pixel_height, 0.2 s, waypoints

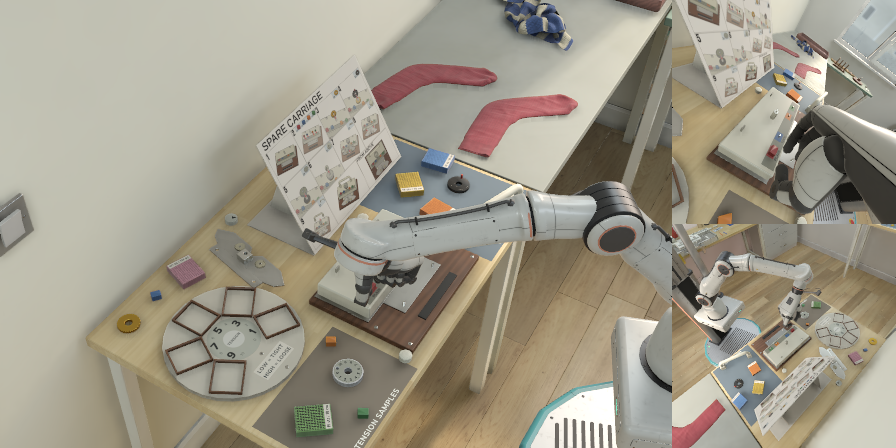R 92 1302 1151, -7 100 2, 51 2 86, 11, tips 24 43 154, 25 90 157, 9 61 100, -14 57 87, -31 57 78. Base. Camera 1391, 1 70 72, 100 -1 0

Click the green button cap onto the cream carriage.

R372306090502490513501t500500500i500500500m500500503r500500503l501499506 B500500500
